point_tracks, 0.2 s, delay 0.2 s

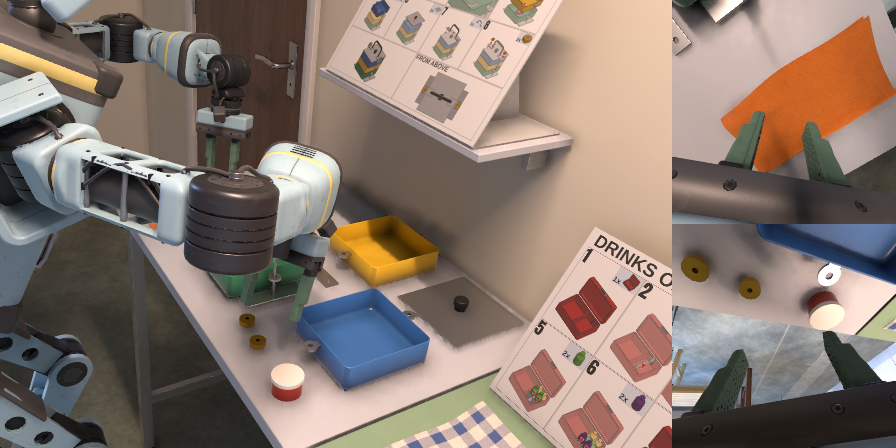R -100 123 1017, -28 96 7, 88 29 -37, 78. L -252 -126 1452, -13 94 33, -96 -20 18, 40. Base. Camera 711, 9 -87 -48
0: (292.0, 228.4, 1.009)
1: (243.8, 292.5, 1.035)
2: (297.6, 313.6, 0.999)
10: (224.6, 111.9, 1.413)
11: (207.6, 163.4, 1.457)
12: (233.2, 168.5, 1.446)
base: (0.000, 0.000, 0.000)

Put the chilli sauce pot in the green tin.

0: (291.6, 228.0, 1.009)
1: (243.5, 292.1, 1.035)
2: (297.2, 313.2, 0.999)
10: (224.3, 111.7, 1.413)
11: (207.4, 163.3, 1.458)
12: (233.0, 168.3, 1.447)
base: (0.014, -0.033, -0.001)
